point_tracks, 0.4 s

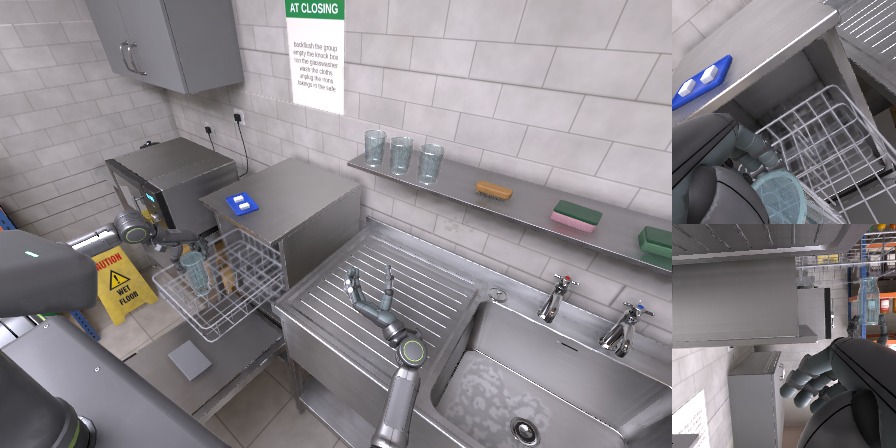R 104 143 924, -2 -97 23, -83 14 54, 89, tips 18 2 148, 25 109 149, 4 109 149, -15 109 144, -32 110 129. L -489 133 1066, 1 81 59, -56 49 -66, 63, tips 17 -15 148, 25 -94 149, 5 -98 149, -15 -90 145, -33 -92 130. Camera 913, -1 -81 -59
0: (371.8, 313.1, 0.896)
1: (386.9, 269.9, 0.895)
2: (354.2, 272.1, 0.953)
3: (0.018, 0.002, 0.148)
4: (0.025, 0.109, 0.149)
5: (0.004, 0.109, 0.149)
6: (-0.015, 0.109, 0.144)
7: (-0.032, 0.110, 0.129)
10: (181.8, 234.2, 0.995)
11: (181.4, 268.9, 1.038)
12: (202.5, 254.9, 1.093)
13: (0.017, -0.015, 0.148)
14: (0.025, -0.094, 0.149)
15: (0.005, -0.098, 0.149)
16: (-0.015, -0.090, 0.145)
17: (-0.033, -0.092, 0.130)

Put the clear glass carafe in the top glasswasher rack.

0: (371.9, 313.2, 0.896)
1: (387.0, 270.0, 0.895)
2: (354.3, 272.1, 0.953)
3: (0.018, 0.003, 0.148)
5: (0.004, 0.110, 0.149)
7: (-0.032, 0.111, 0.129)
10: (183.2, 236.1, 1.000)
11: (184.7, 269.2, 1.049)
12: (201.9, 257.6, 1.094)
13: (0.019, -0.044, 0.143)
14: (0.024, -0.076, 0.146)
15: (0.005, -0.088, 0.148)
16: (-0.015, -0.087, 0.144)
